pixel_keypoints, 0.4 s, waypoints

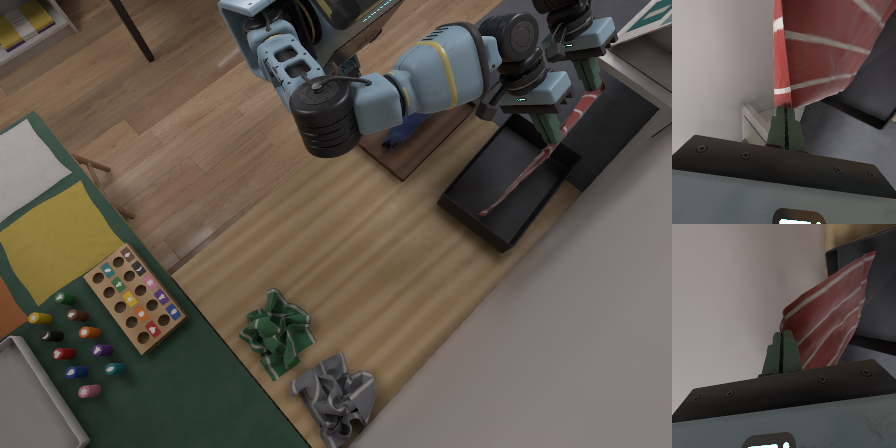R 394 -161 715, 61 63 48, -43 -24 87, 2. L 515 -284 788, 60 64 48, -44 -25 87, 2. Base. Camera 1004, 0 -33 -94

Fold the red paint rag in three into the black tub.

R706288463736371465721369473 L752208467765288468773288475 B500500500
